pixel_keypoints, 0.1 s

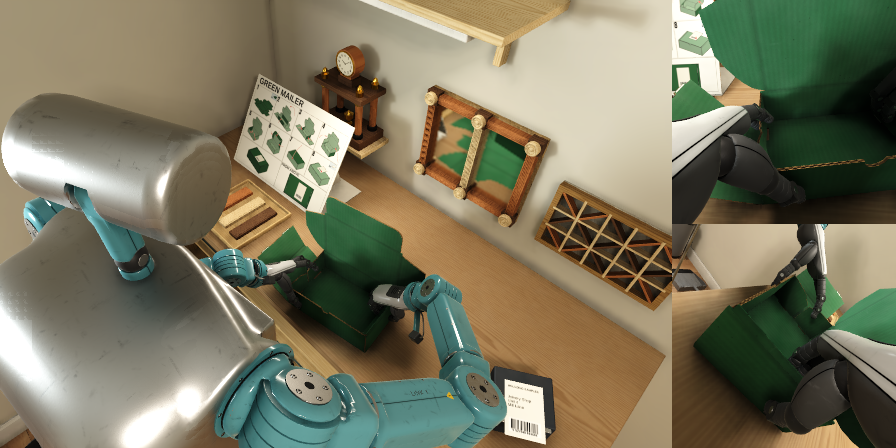R 121 219 1120, 2 58 81, -81 -47 36, 21, tips 15 31 123, 21 68 125, 4 67 125. L -84 178 1145, 50 76 40, -37 61 -70, 93, tips 10 -24 127, 24 -130 107, 3 -135 105. Base. Camera 1000, 0 -69 -73

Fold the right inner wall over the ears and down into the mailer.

R553600503554638504544631500t501505499i499494499m500497500 L440554505457628507474587499t500497500i493498498m504510506 B500500500
